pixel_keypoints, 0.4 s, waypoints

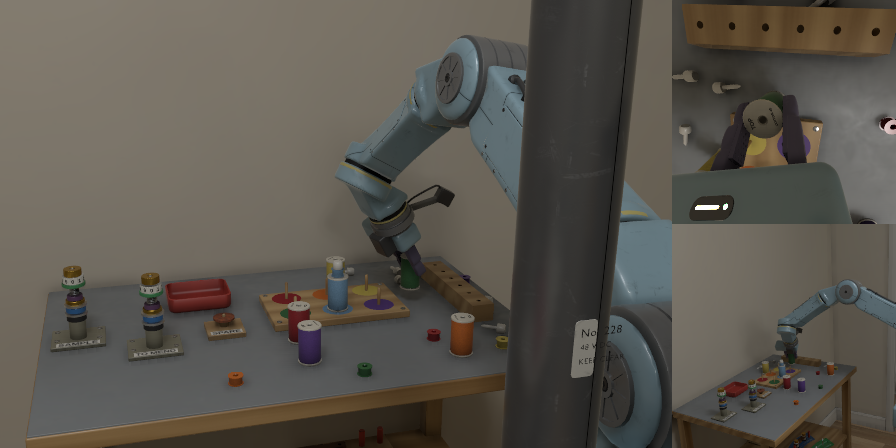R 130 69 1299, 42 76 49, 51 24 -83, 31. Base. Camera 1297, 0 -96 -28

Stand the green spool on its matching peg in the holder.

R474410441501497443516509444
